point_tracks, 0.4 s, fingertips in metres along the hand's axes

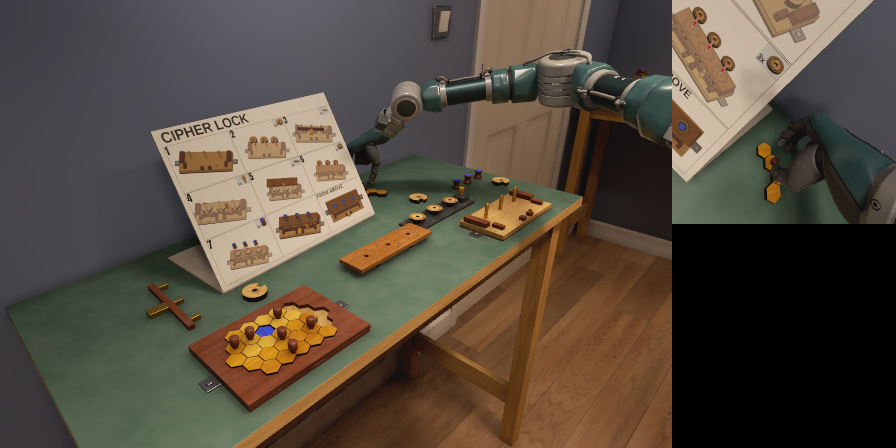R 66 -113 1168, 3 90 44, -88 -18 44, 28, tips 15 26 124, 23 68 125, 6 68 125, -10 40 66, -22 39 59. Base. Camera 461, -3 -90 -44
0: (361.2, 130.4, 1.116)
1: (370.3, 179.0, 1.158)
2: (353.0, 176.4, 1.179)
3 thumb: (0.015, 0.026, 0.124)
4 index: (0.023, 0.068, 0.125)
5 middle: (0.006, 0.068, 0.125)
6 ring: (-0.010, 0.040, 0.066)
7 little: (-0.022, 0.039, 0.059)
base: (0.000, 0.000, 0.000)

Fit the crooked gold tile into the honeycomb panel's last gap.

0: (362.8, 137.9, 1.126)
1: (371.9, 185.9, 1.166)
2: (354.7, 183.3, 1.187)
5 middle: (0.006, 0.069, 0.125)
7 little: (-0.021, 0.039, 0.059)
